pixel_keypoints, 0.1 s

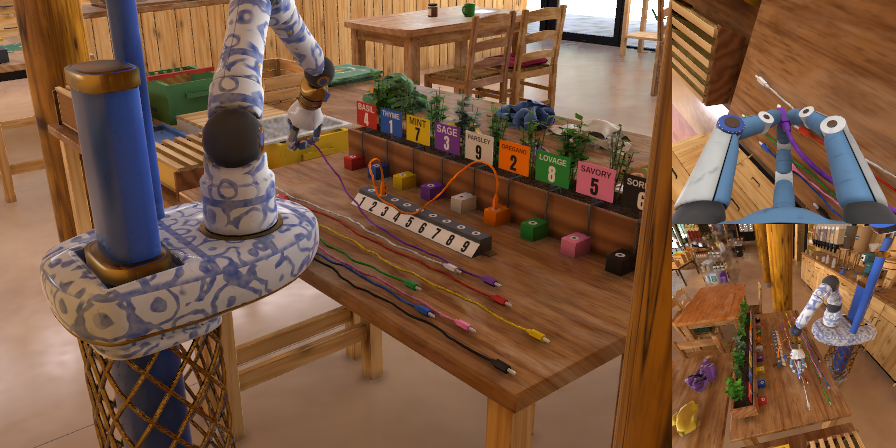R -103 -210 1972, -25 61 75, 46 76 -46, 6, tips 0 -12 145, 10 6 145, -9 5 145. Base. Camera 1505, -4 -92 -38

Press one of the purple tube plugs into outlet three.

R474303486464348490473369479t500529479i464479463m537480463 B500500500
